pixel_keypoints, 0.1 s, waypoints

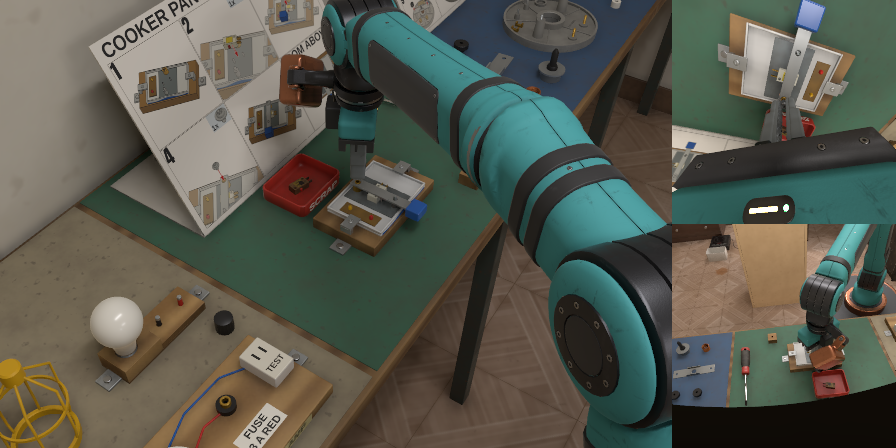R 32 -82 1081, 0 70 71, -10 71 -70, 7. Camera 788, 0 -70 -72

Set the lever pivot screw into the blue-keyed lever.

R523321507522414504520428509
